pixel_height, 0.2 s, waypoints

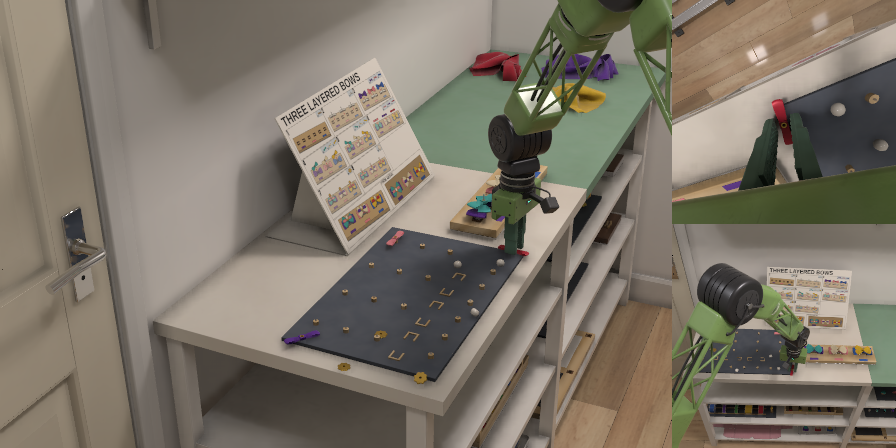R 315 902 1651, 1 100 0, -60 0 -80, 18. Base. Camera 910, -1 45 89, 100 3 0

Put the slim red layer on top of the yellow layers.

R513252005 B500500500
